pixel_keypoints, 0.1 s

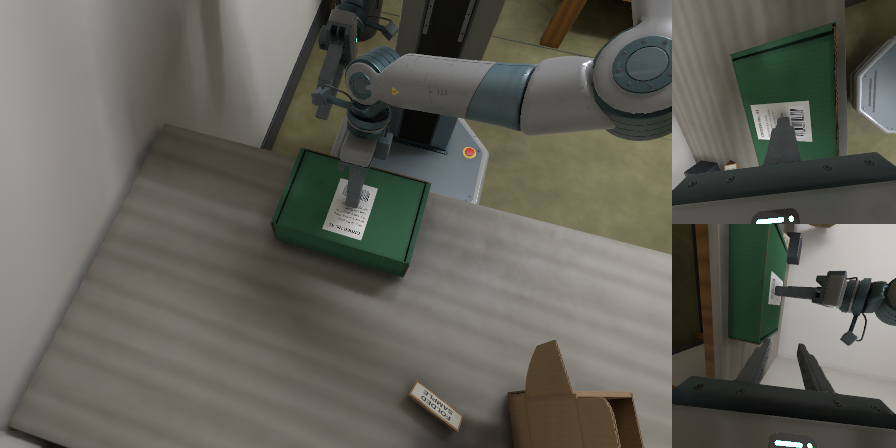R -28 -226 884, -29 94 -16, -7 -19 -98, 50. L 32 -46 871, -10 66 74, 29 -69 66, 0. Base. Camera 1686, 0 -38 -92

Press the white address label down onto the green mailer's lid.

R503242501486336500483311500 L526385493518454494515464494 B500500500
